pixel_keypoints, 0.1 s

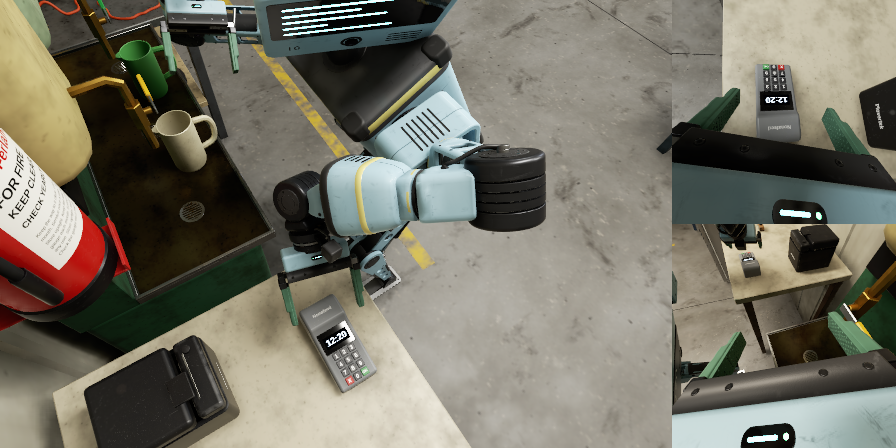R -261 -312 833, 14 99 4, -92 15 -36, 110. L -16 149 746, 19 94 29, -96 24 -15, 110. Camera 838, -1 -51 -86

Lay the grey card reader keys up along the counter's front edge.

R359173500 L469533519453641519520603525
